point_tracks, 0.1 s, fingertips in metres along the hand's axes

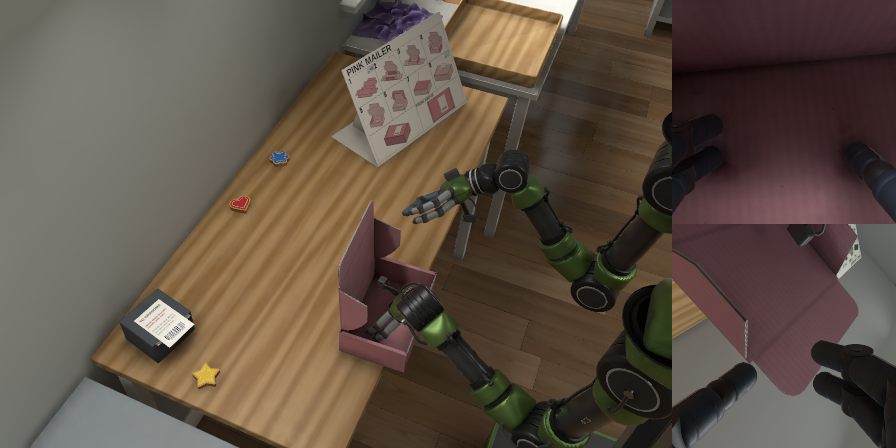R 174 -25 1541, -88 46 -14, 23 16 -96, 36, tips 0 -27 146, 12 26 147, -12 26 147. L 112 224 1617, -43 43 79, 52 -60 61, 80, tips 0 49 145, 12 -47 146, -12 -48 146. Base. Camera 2156, 0 -67 -75
0: (458.1, 187.7, 1.558)
1: (408.4, 210.1, 1.568)
2: (416.8, 213.6, 1.515)
3 thumb: (0.000, -0.027, 0.146)
4 index: (0.012, 0.026, 0.147)
5 middle: (-0.012, 0.026, 0.147)
10: (408.8, 300.5, 1.521)
11: (392.5, 303.7, 1.647)
12: (372.2, 332.6, 1.586)
13 thumb: (0.000, 0.049, 0.145)
14 index: (0.012, -0.047, 0.146)
15 middle: (-0.012, -0.048, 0.146)
base: (0.000, 0.000, 0.000)

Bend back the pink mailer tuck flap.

0: (454.7, 179.8, 1.532)
1: (404.9, 204.1, 1.551)
2: (415.4, 214.7, 1.504)
10: (407.9, 303.9, 1.528)
11: (392.6, 306.2, 1.654)
12: (372.0, 335.6, 1.594)
13 thumb: (0.000, 0.051, 0.146)
14 index: (0.012, -0.047, 0.147)
15 middle: (-0.012, -0.044, 0.148)
